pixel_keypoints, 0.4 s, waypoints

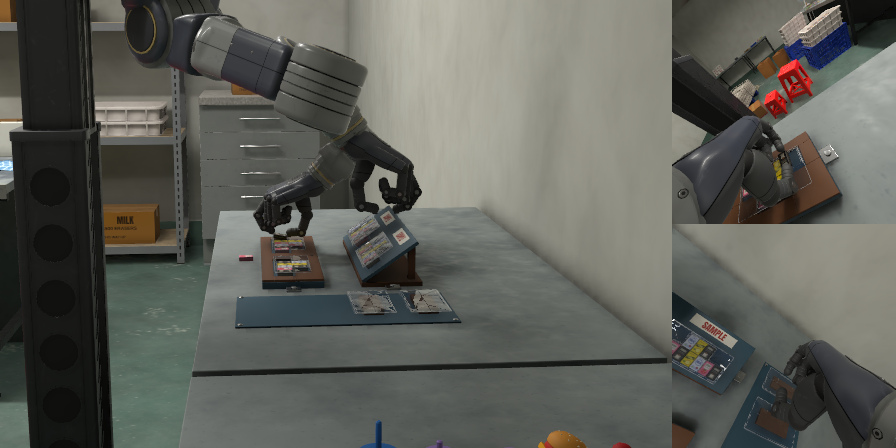R 76 -12 1519, 0 98 19, 100 -2 8, 10, tips 17 29 107, 18 65 108, 6 43 74, -10 40 66, -22 39 59. L -107 25 1870, -16 96 25, 98 14 10, 11, tips 18 -28 107, 18 -64 108, 6 -44 64, -10 -42 58, -22 -41 52. Base. Camera 407, 0 -98 -19

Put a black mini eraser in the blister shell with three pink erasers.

R549371500540487500556487500t500500499m500500500r500500500l500500500 L446429500450522499439522500t499497498i501505498m500500500r500500500l501501501
